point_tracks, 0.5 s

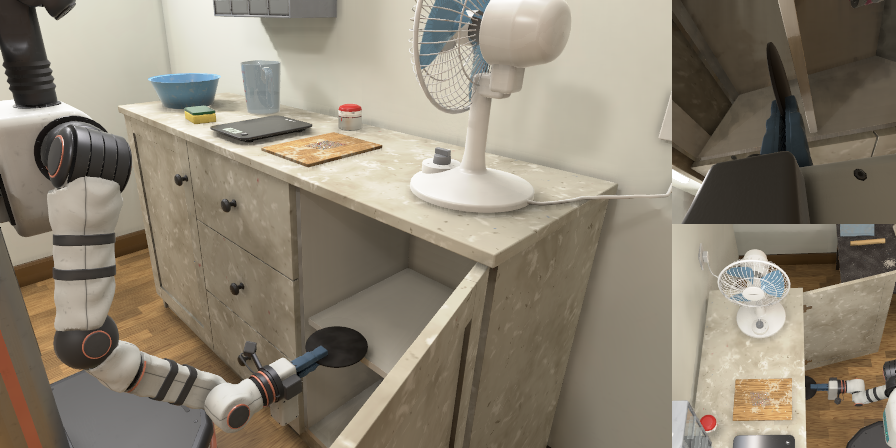R -32 265 965, 75 -29 60, 1 91 42, 4. Camera 1096, 0 -91 -41
0: (270.1, 382.7, 0.893)
1: (319.1, 349.2, 0.960)
2: (319.4, 358.5, 0.970)

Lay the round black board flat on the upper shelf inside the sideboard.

0: (295.6, 372.3, 0.934)
1: (341.0, 342.0, 1.003)
2: (340.9, 349.6, 1.011)
